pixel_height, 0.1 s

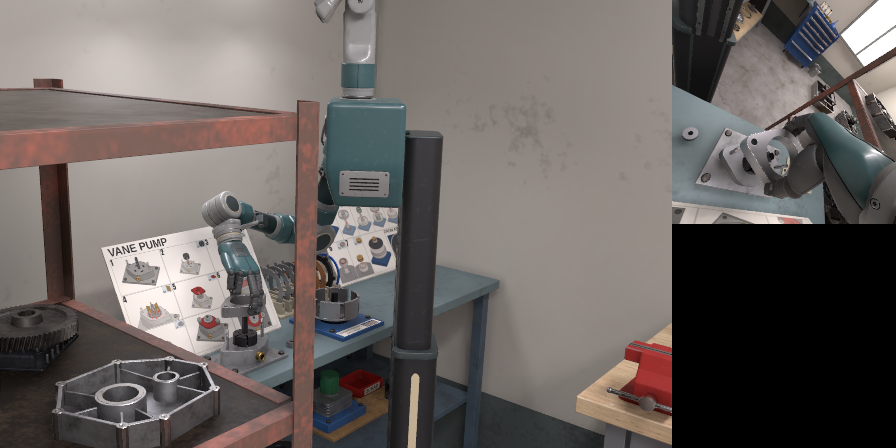R -196 563 1599, -7 100 -4, 60 1 -80, 77, tips 15 1 125, 24 94 126, 6 94 125, -10 43 56, -22 42 51. Base. Camera 706, 1 23 97, 100 -3 0

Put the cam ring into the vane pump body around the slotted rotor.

R243308129499500500485t503546493i498476500m499477497r500499500l500500500
